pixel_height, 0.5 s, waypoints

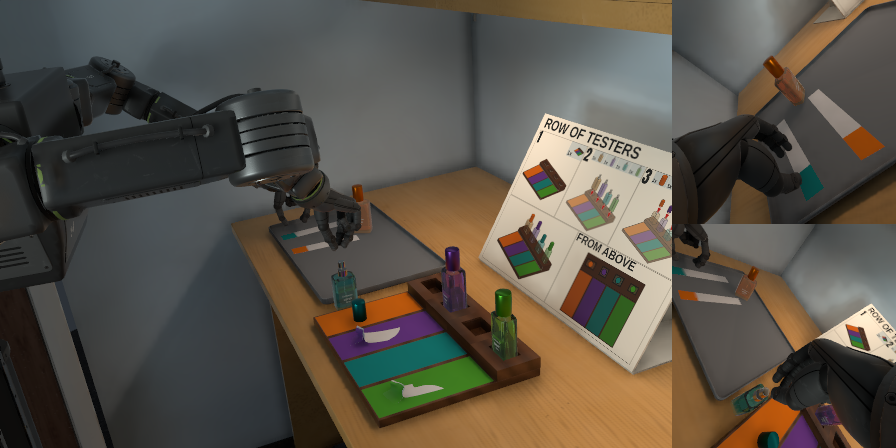R -52 475 1044, 0 100 0, 72 0 69, 4, tips 13 31 104, 20 48 105, 5 47 105, -8 34 55, -18 33 50. L -160 562 1385, 0 100 1, -93 0 -36, 29, tips 13 -19 104, 20 -60 106, 5 -60 105, -8 -34 56, -18 -33 50. Base. Camera 604, -5 39 92, 99 12 0

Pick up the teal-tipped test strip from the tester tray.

R337241130500500500501t500499500i500500500m500500500r500500500l500500500 L295230014500500500501t500500500i500500500m500499500r500500500l500500499 B500500500
